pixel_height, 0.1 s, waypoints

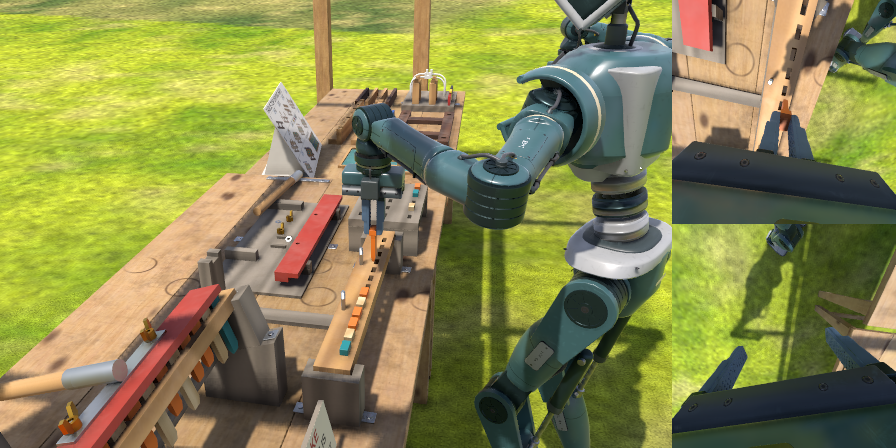R 624 436 1658, 1 100 0, -99 1 -13, 110. L 58 503 1048, 0 100 2, 97 1 -23, 13. Base. Camera 703, -1 43 90, 100 3 0

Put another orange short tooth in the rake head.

R564105266500499500500 L370236186498499500495 B500500500
